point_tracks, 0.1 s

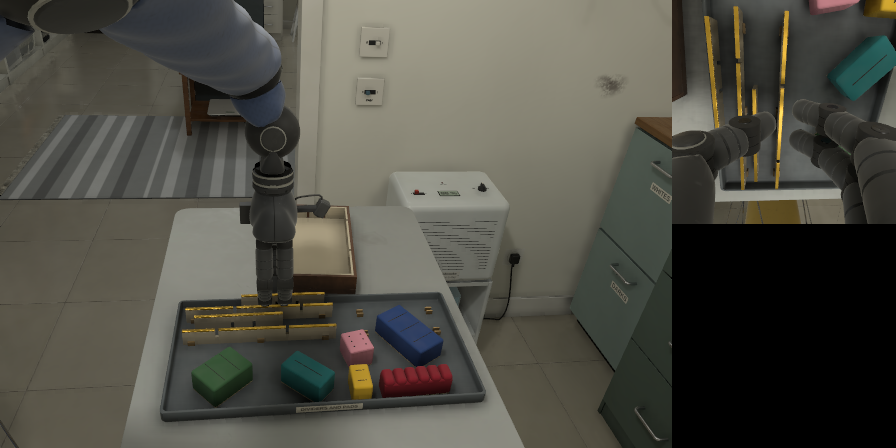R -100 104 889, -4 89 46, 13 46 -88, 13, tips 0 -19 177, 15 17 178, -15 16 178. Base. Camera 677, 6 -85 -53
0: (272.6, 221.5, 0.834)
1: (273.0, 282.0, 0.904)
2: (273.6, 293.5, 0.875)
3: (0.000, -0.019, 0.177)
4: (0.015, 0.017, 0.178)
5: (-0.015, 0.016, 0.178)
base: (0.000, 0.000, 0.000)

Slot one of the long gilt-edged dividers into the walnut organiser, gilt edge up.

0: (278.3, 228.8, 0.842)
1: (278.2, 288.3, 0.911)
2: (279.0, 300.0, 0.882)
5: (-0.015, 0.016, 0.177)
